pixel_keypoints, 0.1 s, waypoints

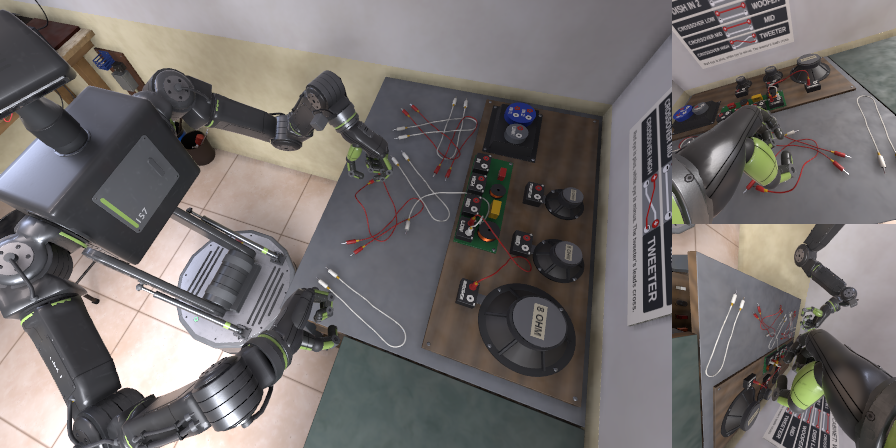R 1 164 576, 82 19 54, -19 -80 57, 10, tips 17 29 106, 18 65 107, 6 44 74, -10 40 66, -21 39 60. L 77 -102 791, 2 78 63, -96 -16 23, 10, tips 18 -29 106, 18 -65 108, 6 -43 74, -10 -40 66, -22 -39 59. Base. Camera 807, -9 -46 -88

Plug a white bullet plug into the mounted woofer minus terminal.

R433635498500655495495626500t500500500i500501500m499500500r500500500l500500500 L531362497525433497534435499t500500500i500500500m500500500r500500500l501500499 B532513499
